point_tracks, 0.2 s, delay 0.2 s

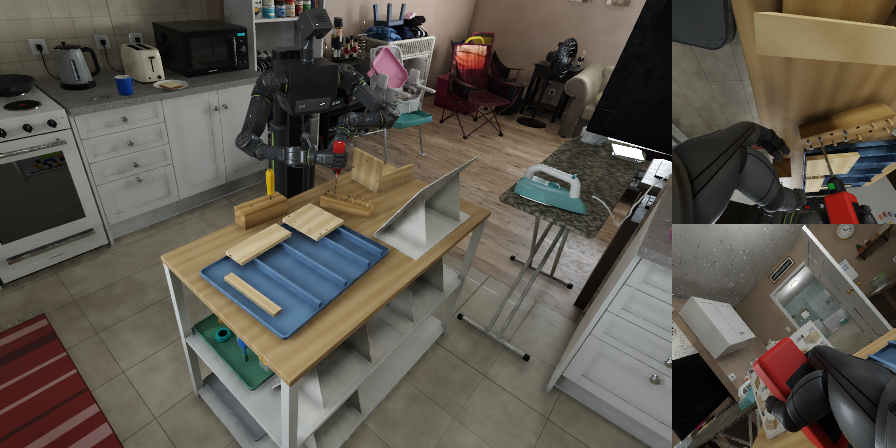R 39 -273 1491, 88 -18 44, 48 38 -79, 4, tips 19 26 101, 15 48 97, 4 38 94, -11 41 97, -26 53 92. L 4 -287 1625, -12 56 -82, 42 -72 -56, 44, tips 13 -11 105, 20 -68 105, 5 -67 105, -9 -33 55, -18 -33 50. Base. Camera 1646, 7 -82 -57
0: (317.3, 156.1, 1.438)
1: (343.4, 152.1, 1.501)
2: (346.6, 153.6, 1.481)
3: (0.019, 0.026, 0.101)
4: (0.015, 0.048, 0.097)
5: (0.004, 0.038, 0.094)
6: (-0.011, 0.041, 0.097)
7: (-0.026, 0.053, 0.092)
10: (339.1, 143.9, 1.723)
11: (339.2, 148.9, 1.607)
12: (332.9, 161.2, 1.642)
13: (0.013, -0.011, 0.105)
14: (0.020, -0.068, 0.105)
15: (0.005, -0.067, 0.105)
16: (-0.009, -0.033, 0.055)
17: (-0.018, -0.033, 0.050)
base: (0.000, 0.000, 0.000)

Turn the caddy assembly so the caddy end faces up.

0: (317.3, 156.6, 1.439)
1: (343.7, 152.8, 1.500)
2: (346.3, 154.0, 1.484)
3: (0.017, 0.054, 0.090)
4: (0.017, 0.034, 0.091)
5: (0.007, 0.030, 0.088)
6: (-0.009, 0.032, 0.093)
7: (-0.022, 0.048, 0.091)
10: (339.1, 144.0, 1.722)
11: (339.1, 149.0, 1.606)
12: (332.9, 161.3, 1.642)
